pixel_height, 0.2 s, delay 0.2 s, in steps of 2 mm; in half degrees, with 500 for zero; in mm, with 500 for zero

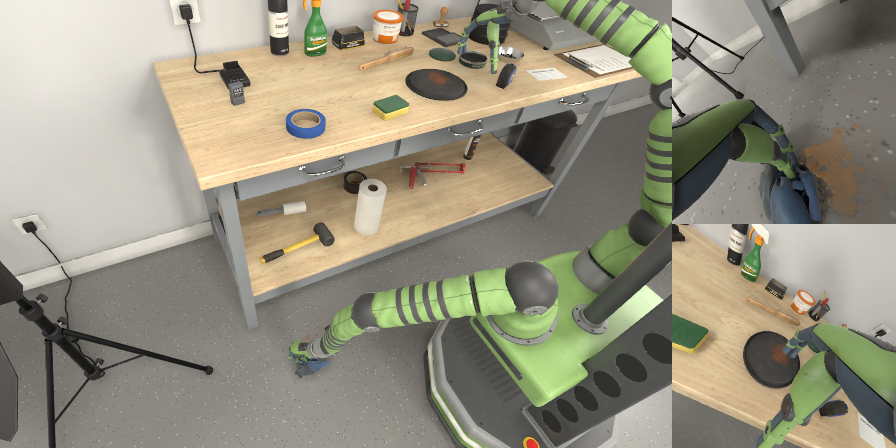R 437 489 1113, 0 100 0, -44 0 90, 118, tips 15 -28 141, 23 110 144, 6 110 144. L -50 1526 665, -2 100 1, 98 3 -22, 0, tips 13 -22 147, 22 -37 142, 4 -37 142. Camera 1545, 4 74 68, 100 -6 0

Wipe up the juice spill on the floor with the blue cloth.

R477058528500500500500 L301368008500500500500t503464496i493518489m501508495
